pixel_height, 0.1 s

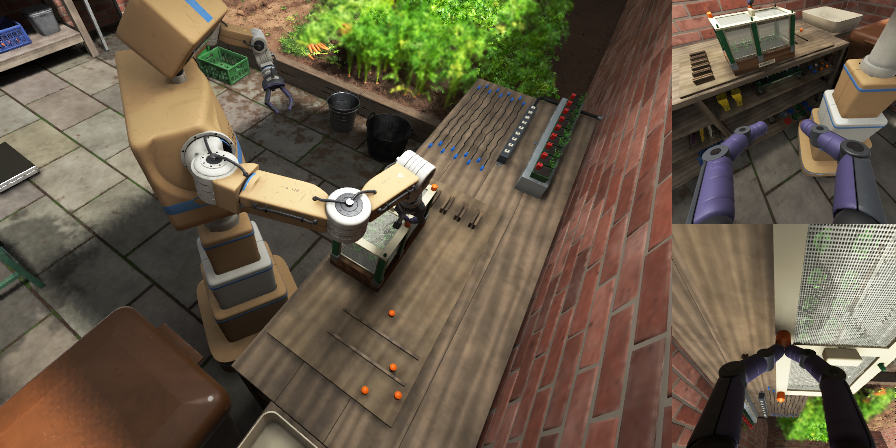R 261 820 662, 21 94 28, -82 1 57, 0, tips 0 -8 146, 0 8 147. L -185 833 1237, 37 51 -77, -90 0 -43, 38, tips 0 28 146, 0 -27 146. Base. Camera 1073, 3 79 61, 100 -4 0

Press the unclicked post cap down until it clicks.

R407221241500500501500t500504498i500492497 L282108239500500500501i500500501 B500500500
